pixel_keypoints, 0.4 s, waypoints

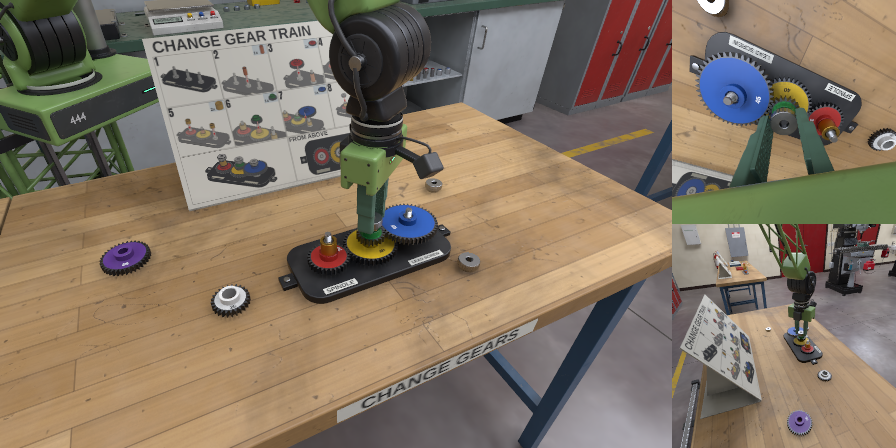R 52 0 593, 1 79 61, -46 55 -70, 30. Base. Camera 1279, -2 -79 -61

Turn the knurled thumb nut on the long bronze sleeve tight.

R539389500540495476529500525 B500500499
